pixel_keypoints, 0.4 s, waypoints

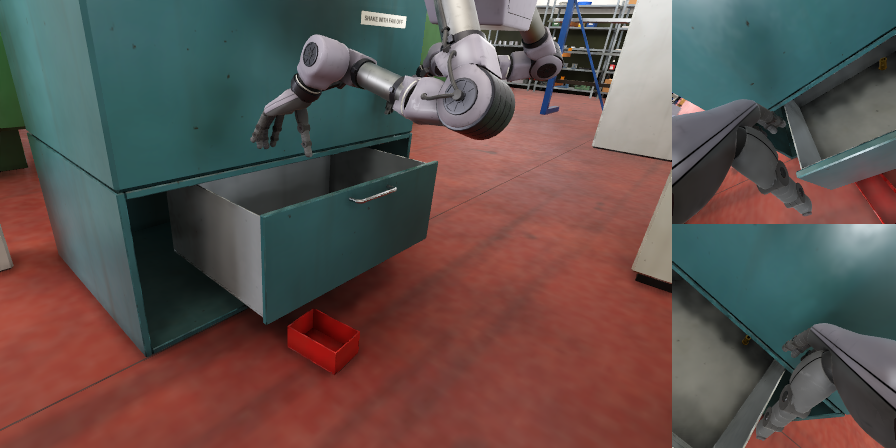R 240 -401 1469, -5 91 41, -81 -28 51, 96, tips 15 -12 123, 26 105 124, 5 106 125, -16 106 122, -40 102 103. L -109 -176 929, -5 91 41, 81 28 -51, 96, tips 15 12 123, 26 -105 124, 5 -106 125, -16 -106 122, -40 -102 103. Base. Camera 858, 5 -91 -41

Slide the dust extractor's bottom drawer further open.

R569281500 L453319520472404517435391519t500496501i500504501m500504500r500504500l501503502
